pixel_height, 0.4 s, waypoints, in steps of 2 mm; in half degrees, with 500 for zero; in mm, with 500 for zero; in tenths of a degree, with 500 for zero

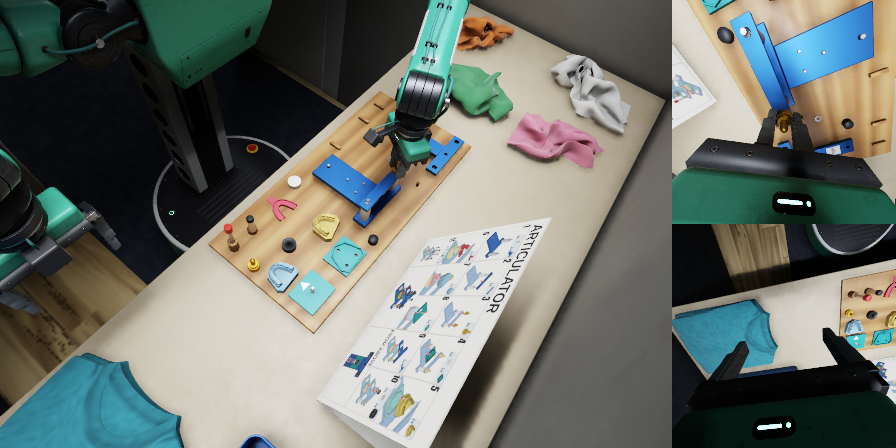R -314 526 212, 0 100 0, 63 0 78, 110. L 188 706 548, 1 100 0, -33 0 94, 22. Base. Camera 1612, 6 87 49, 100 -7 0

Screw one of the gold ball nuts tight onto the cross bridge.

R071271543500500500500 L397167452501596501478 B500500500
